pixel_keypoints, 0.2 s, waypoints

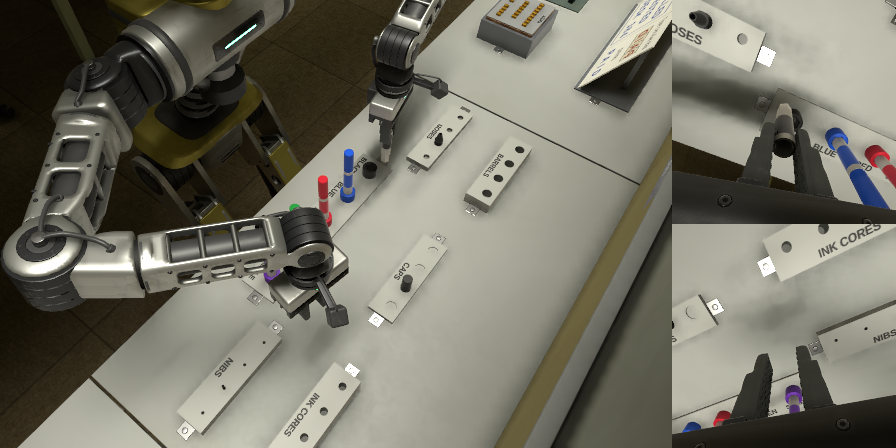R -37 129 819, 0 54 84, -75 56 -35, 24. L 105 -185 1045, 1 54 84, -44 76 -49, 19. Base. Camera 906, 0 -54 -84

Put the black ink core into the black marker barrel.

R464620469479656472457681472 L542301501534376503540360500 B500500500
